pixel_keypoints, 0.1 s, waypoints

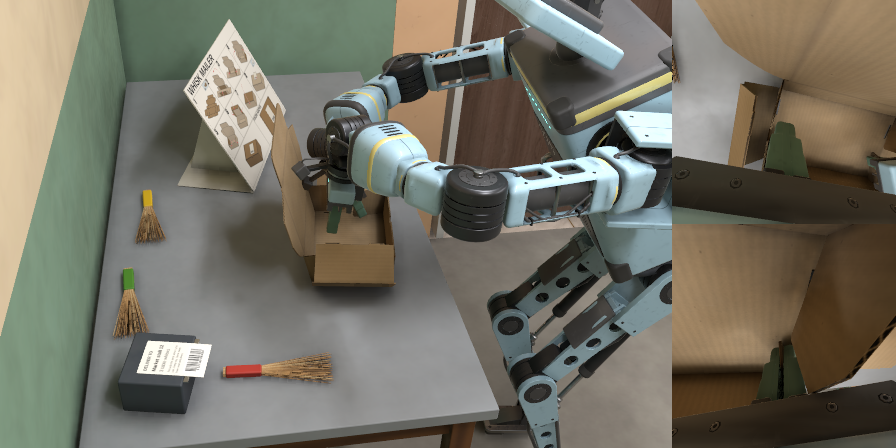R 56 -31 1778, 35 67 65, -32 -57 76, 3. L -7 4 1518, -16 80 58, -2 -59 81, 0. Base. Camera 1062, 2 -80 -60

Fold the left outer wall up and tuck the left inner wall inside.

R505426502526485500521474503 L505427500495497500496506500 B500500500
